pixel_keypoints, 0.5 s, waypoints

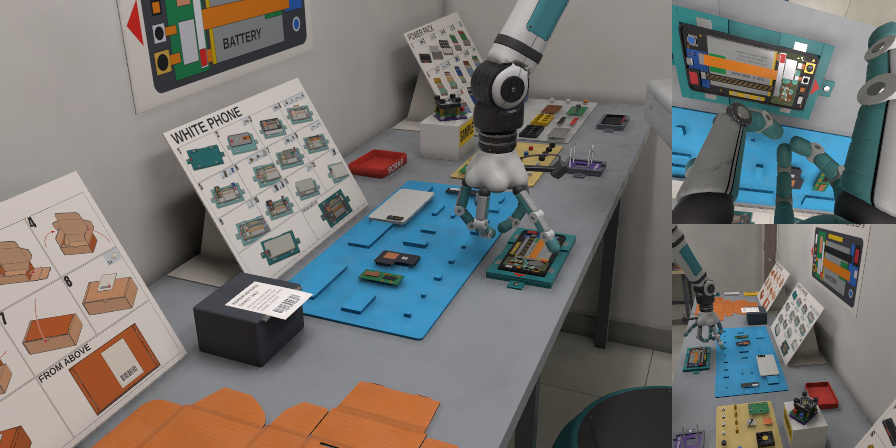R 265 16 1227, 5 92 39, -94 18 -29, 14, tips 0 -15 133, 113 -37 129, 9 12 133, -9 13 133, -111 -35 131. Base. Camera 576, -6 -92 -39

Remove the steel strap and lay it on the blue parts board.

R687412493688508502680520486t500500500i500500500m500500500r500500500l497499497 B500500500
